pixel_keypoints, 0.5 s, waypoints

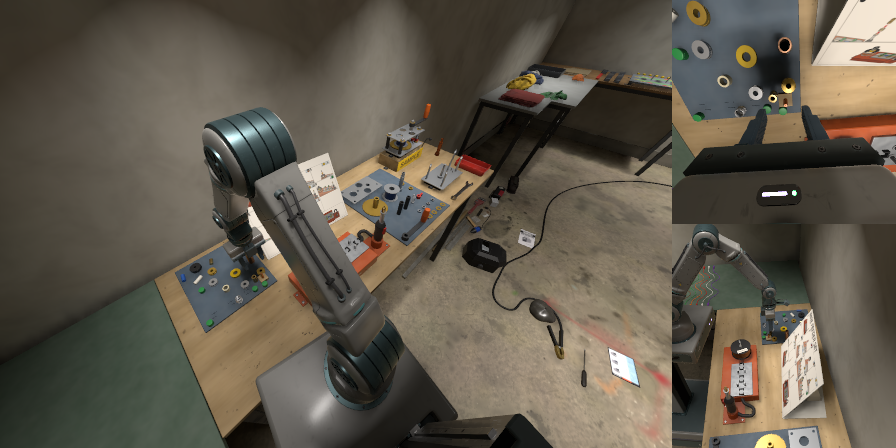R -283 127 768, 1 68 73, 73 -51 46, 50. Base. Camera 765, 0 -68 -73

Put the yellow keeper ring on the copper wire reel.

R382528557386568551404550549 B500500500
